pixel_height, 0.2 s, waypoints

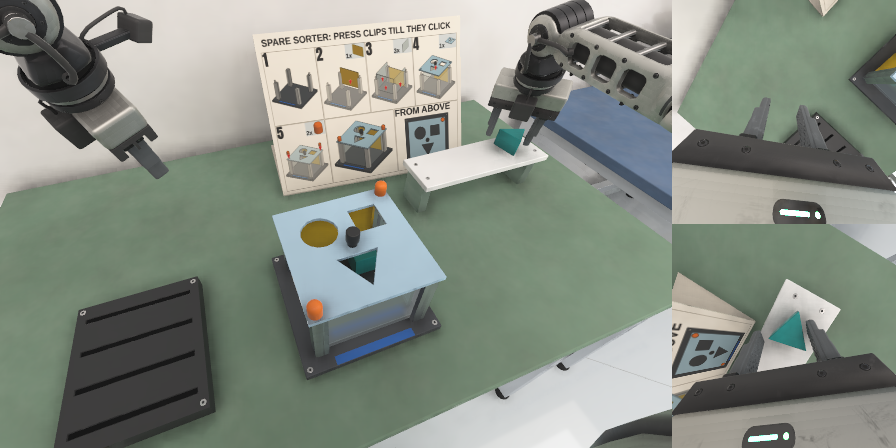R 344 350 559, 14 95 26, 87 0 -49, 60. L -254 259 353, -2 94 34, 73 25 -64, 38. Base. Head -14 48. Camera 465, 0 74 67, 100 0 0

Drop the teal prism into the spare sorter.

R508133113501500501469 L145157206499501499500 B500500500 E500499
